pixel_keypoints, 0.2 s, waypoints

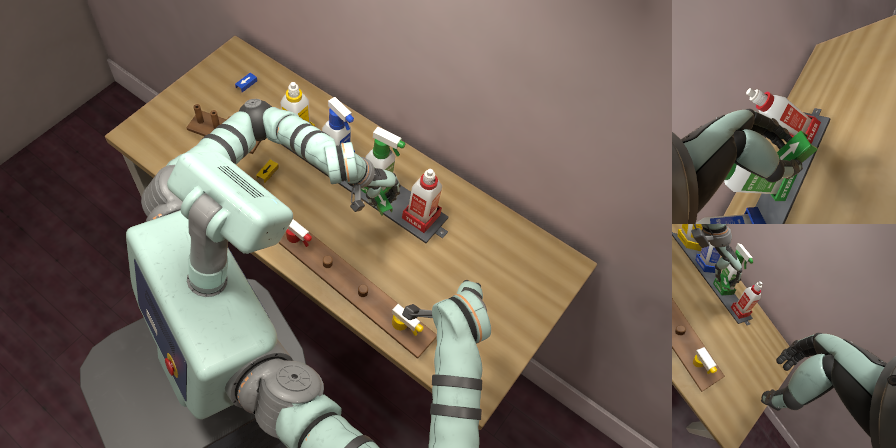R 218 157 1169, -1 52 85, 48 -74 46, 40, tips 12 13 105, 20 65 106, 6 66 105. L 103 -54 1486, 0 53 85, -90 36 -23, 23, tips 13 -22 104, 20 -57 105, 6 -58 105. Base. Camera 1385, 0 -52 -85

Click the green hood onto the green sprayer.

R634586500614654499629609501t500500500i500500500m500500500 L550381482541437484551427483t501490498i499506499m500504499 B500500500
